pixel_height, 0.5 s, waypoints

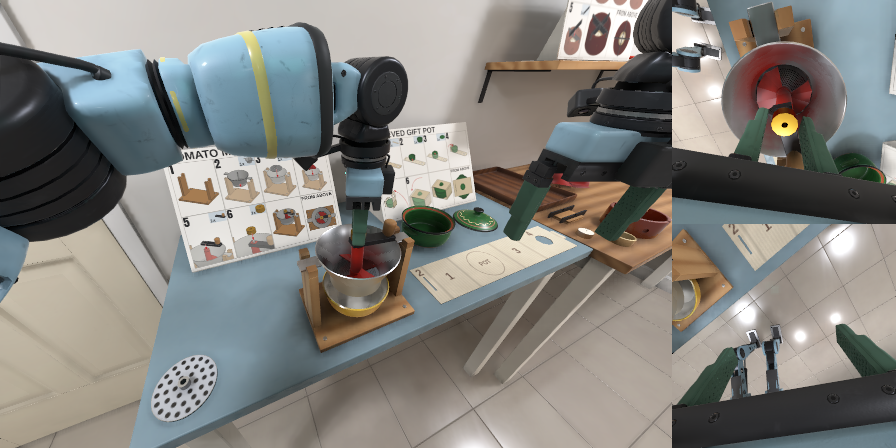R 285 166 234, 0 100 0, 100 0 0, 110. L 39 231 321, 0 100 1, 5 -1 100, 35. Head 0 34. Camera 429, 0 56 83, 100 0 0

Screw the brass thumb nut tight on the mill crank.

R562228263 L357229198500502500486 E500500
